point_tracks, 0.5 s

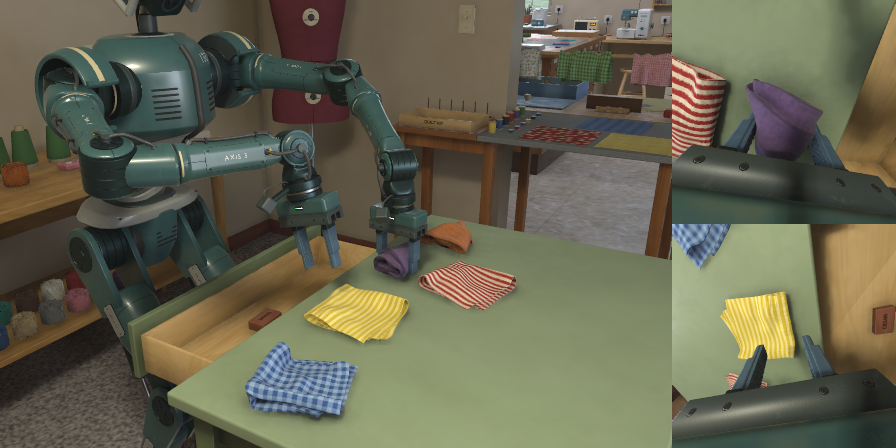R -26 66 1157, 23 95 23, -80 5 59, 50. L 127 82 1330, 2 94 34, -77 -20 60, 64. Base. Camera 1362, -2 -94 -35
0: (304.4, 195.9, 1.130)
1: (336.4, 259.4, 1.137)
2: (305.5, 260.2, 1.178)
10: (397.2, 207.5, 1.289)
11: (380.0, 257.8, 1.356)
12: (413.7, 267.5, 1.305)
base: (0.000, 0.000, 0.000)

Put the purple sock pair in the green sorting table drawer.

10: (397.2, 207.4, 1.289)
11: (381.1, 258.1, 1.354)
12: (412.4, 267.1, 1.307)
